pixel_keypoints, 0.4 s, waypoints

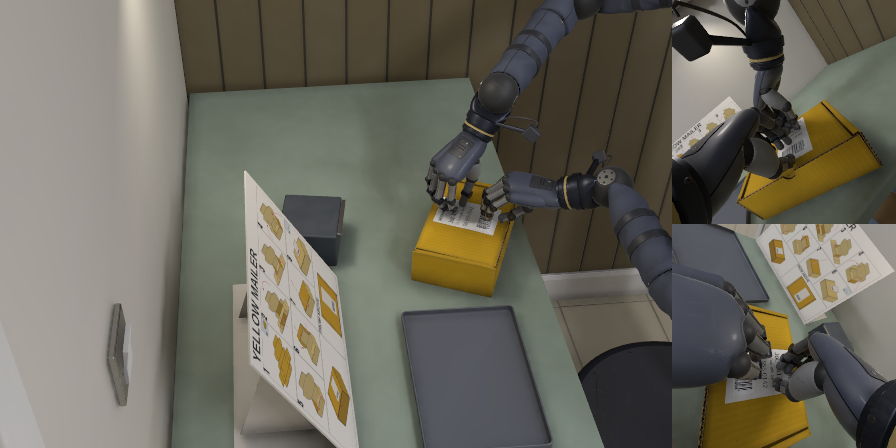R 229 -37 1765, 3 74 67, -77 44 -45, 12, tips 15 33 124, 21 59 125, 4 60 125, -13 62 122, -28 63 110. L 298 -22 1736, -47 55 69, 82 56 11, 14, tips 15 -32 124, 22 -61 125, 4 -61 125, -12 -62 122, -27 -64 109. Base. Camera 2017, -1 -76 -65

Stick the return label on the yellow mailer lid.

R622397502626465503612478501t500499500i500509502m499506502 L708424495673487496657469495t500501500i500501500m500500500r500500500l500500500 B500500500
